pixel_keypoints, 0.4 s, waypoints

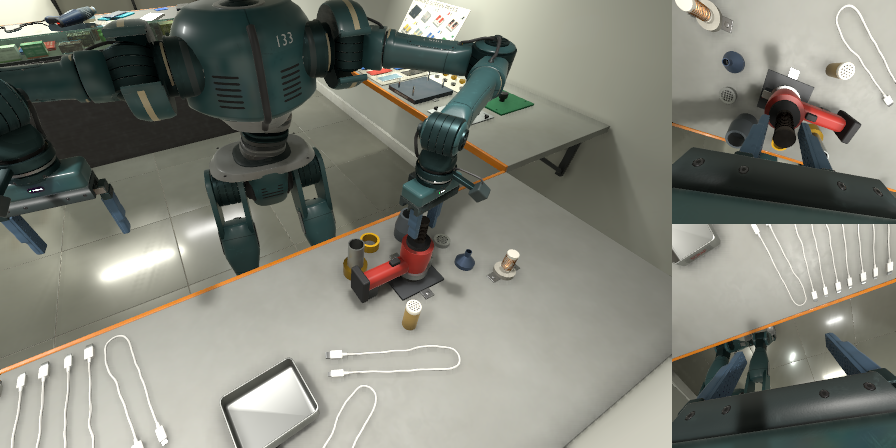R -402 17 528, 1 72 69, -93 26 -26, 110. L 177 5 683, 2 72 70, -81 42 -42, 41. Base. Camera 642, -1 -72 -69

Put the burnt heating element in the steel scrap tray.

L596431500579508508591497492 B500500500
